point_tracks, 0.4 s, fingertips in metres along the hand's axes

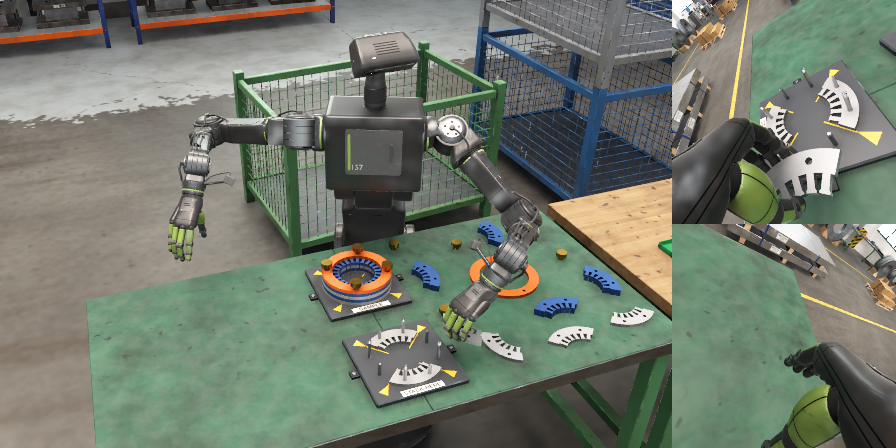R -390 59 1895, 2 85 53, -25 52 -82, 96, tips 15 -12 123, 21 106 124, 4 106 125, -13 107 122, -28 104 102. L 308 257 1696, -4 81 59, 86 -27 43, 42, tips 16 -18 124, 21 -75 126, 4 -75 125, -13 -72 122, -28 -71 109. Base. Camera 1217, -1 -85 -53
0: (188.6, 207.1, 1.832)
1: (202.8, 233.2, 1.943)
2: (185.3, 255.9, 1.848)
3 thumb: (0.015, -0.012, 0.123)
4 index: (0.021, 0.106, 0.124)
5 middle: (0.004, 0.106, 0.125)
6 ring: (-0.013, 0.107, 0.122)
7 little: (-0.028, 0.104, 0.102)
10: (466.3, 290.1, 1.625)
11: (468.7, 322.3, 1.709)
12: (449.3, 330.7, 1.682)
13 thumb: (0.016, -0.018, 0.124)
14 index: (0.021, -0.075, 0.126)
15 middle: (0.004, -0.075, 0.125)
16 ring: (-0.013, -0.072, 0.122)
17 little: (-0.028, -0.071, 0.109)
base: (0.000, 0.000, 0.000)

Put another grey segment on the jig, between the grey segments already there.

0: (188.5, 206.9, 1.832)
1: (202.8, 233.0, 1.943)
2: (185.3, 255.7, 1.848)
10: (427.0, 292.1, 1.604)
11: (430.2, 326.5, 1.682)
12: (413.6, 331.9, 1.665)
13 thumb: (0.016, -0.041, 0.118)
14 index: (0.021, -0.061, 0.123)
15 middle: (0.004, -0.069, 0.124)
16 ring: (-0.012, -0.068, 0.121)
17 little: (-0.027, -0.071, 0.109)
